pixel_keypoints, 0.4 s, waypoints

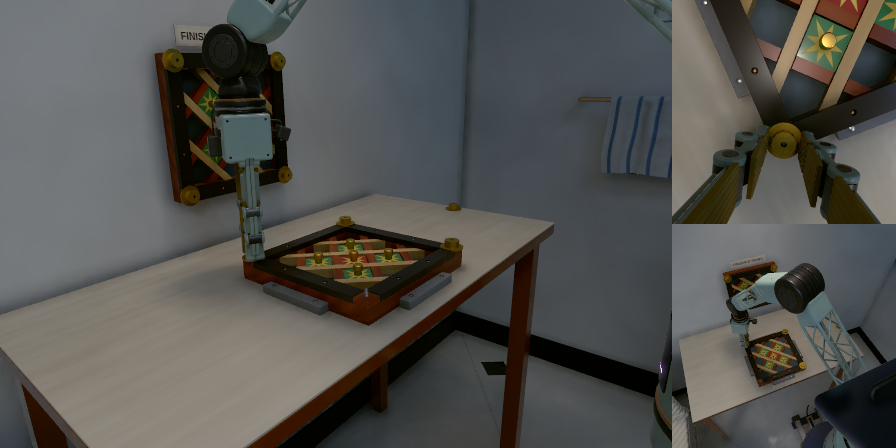R -157 37 888, 3 96 29, 32 26 -91, 36. Base. Camera 359, -3 -96 -29

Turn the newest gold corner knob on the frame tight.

R411434500405524488427532513 B500500500
